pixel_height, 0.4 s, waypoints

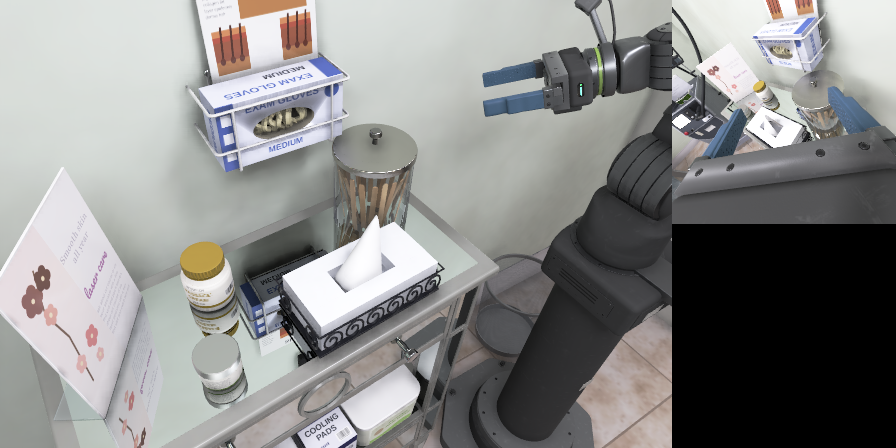R 225 354 638, -93 33 17, 23 16 96, 110. Camera 683, 0 70 72, 100 -1 0

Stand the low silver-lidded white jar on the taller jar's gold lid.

R487094326500500497490
